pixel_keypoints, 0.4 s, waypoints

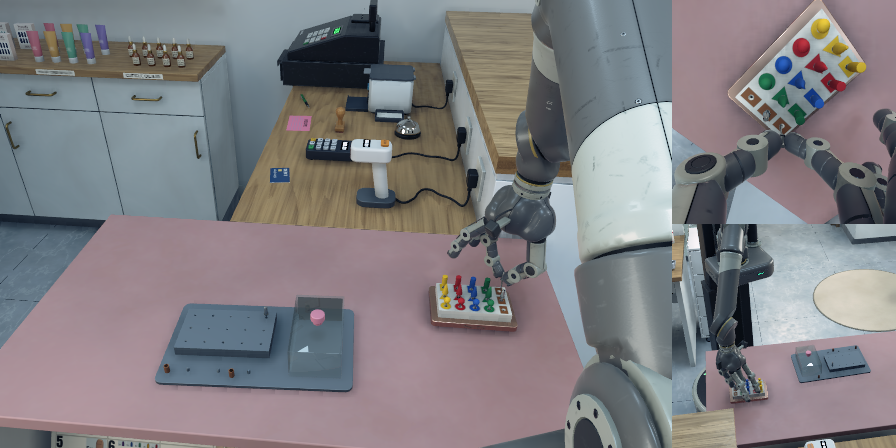R 309 85 999, -6 80 59, -62 -49 61, 1, tips 0 -15 175, 30 94 176, 0 10 178, -30 95 176. Base. Camera 697, 1 -84 -55

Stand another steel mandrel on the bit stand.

R681489504669571504661565501t500506497i500500499m500488495r500501500 B500500500
